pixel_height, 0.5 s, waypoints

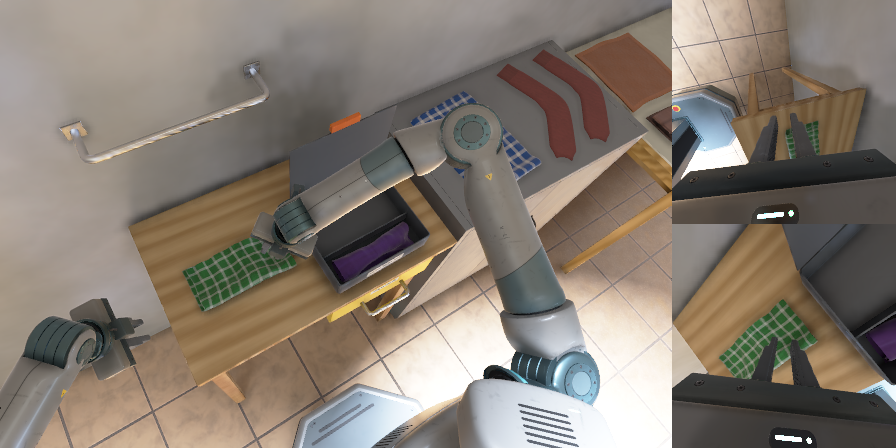R -62 981 429, -22 96 17, 93 26 -27, 24. L -313 928 217, 8 95 30, -50 -22 84, 24. Base. Camera 1054, 8 89 46, 100 -9 0

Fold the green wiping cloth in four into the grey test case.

R251251072494432477500 L124338141494500499500 B500500500
